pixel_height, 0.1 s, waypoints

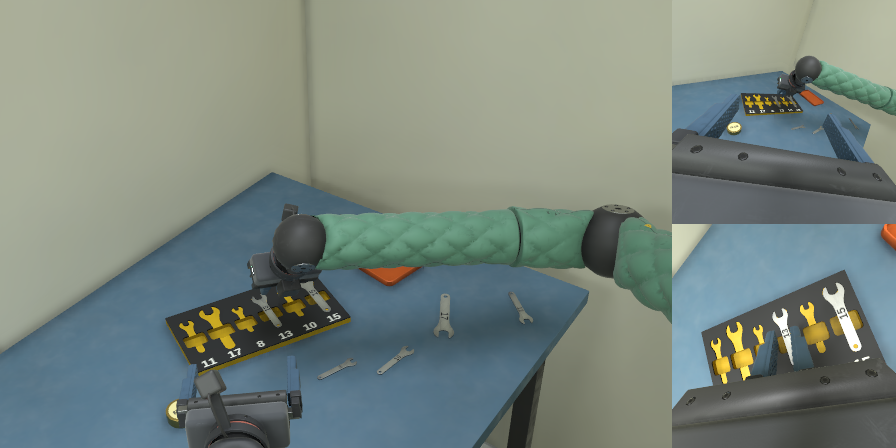R -125 931 1170, -29 81 51, 93 11 35, 18. L -125 737 759, -6 15 99, 100 -4 7, 110. Camera 1003, -1 56 83, 100 2 0

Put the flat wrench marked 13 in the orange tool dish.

R267290061507488491500 L242371266500500500500
